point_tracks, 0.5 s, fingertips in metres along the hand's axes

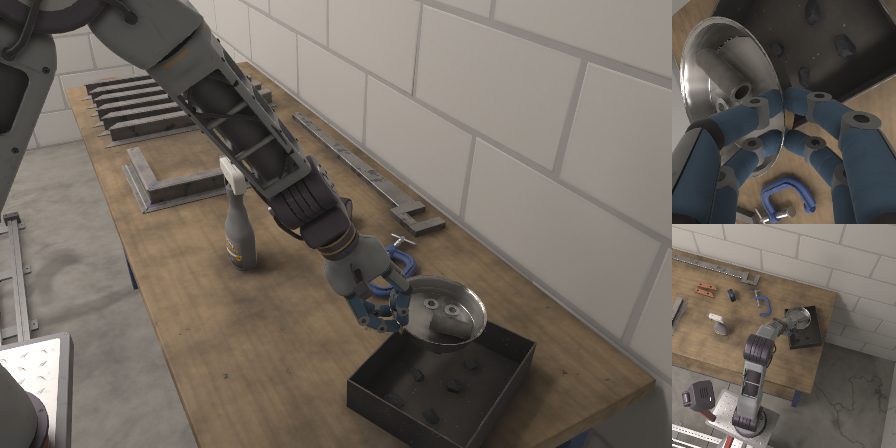R 87 135 860, 52 70 48, -83 55 11, 0, tips 17 -6 146, 18 6 146, -18 6 146, -18 -7 146. Base. Camera 1623, 0 -84 -55
0: (352.0, 259.1, 0.803)
1: (398.0, 308.9, 0.859)
2: (386.8, 315.9, 0.861)
3 thumb: (0.017, -0.006, 0.146)
4 index: (0.018, 0.006, 0.146)
5 middle: (-0.018, 0.006, 0.146)
6 ring: (-0.018, -0.007, 0.146)
base: (0.000, 0.000, 0.000)

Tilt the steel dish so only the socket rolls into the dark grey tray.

0: (372.9, 263.7, 0.791)
1: (418.9, 313.0, 0.848)
2: (407.7, 320.3, 0.850)
3 thumb: (0.018, 0.024, 0.127)
4 index: (0.017, -0.034, 0.117)
5 middle: (-0.019, -0.030, 0.121)
6 ring: (-0.019, 0.034, 0.113)
